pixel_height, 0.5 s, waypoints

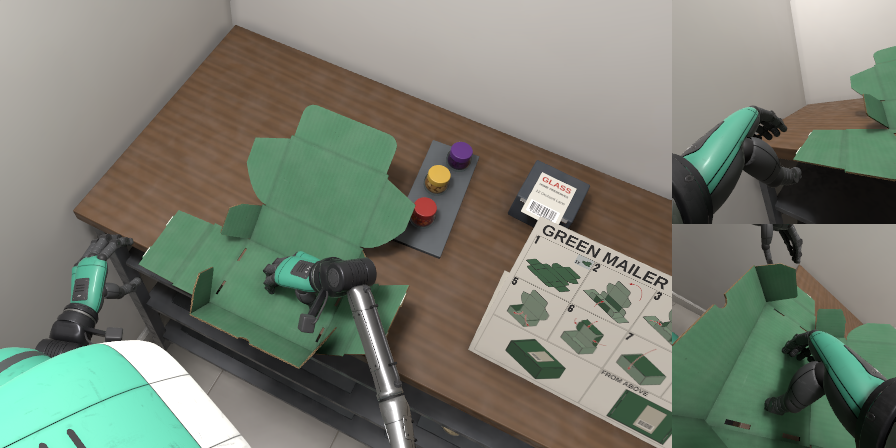R -28 1107 504, -1 100 0, -85 -1 53, 78, tips 15 -1 124, 21 91 125, 4 94 125, -13 94 121, -28 95 107. L -338 1089 564, 41 64 65, 23 62 -75, 62, tips 15 -8 124, 21 -85 125, 4 -85 125, -13 -86 122, -28 -88 109. Base. Camera 1124, 4 85 52, 100 -5 0

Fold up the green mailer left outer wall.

R292302001498500499498t500502501i500501500m500499501r500500500l500500500 L140250021499498499501t500500500i500500500m500499500r500500500l500500500 B500500500
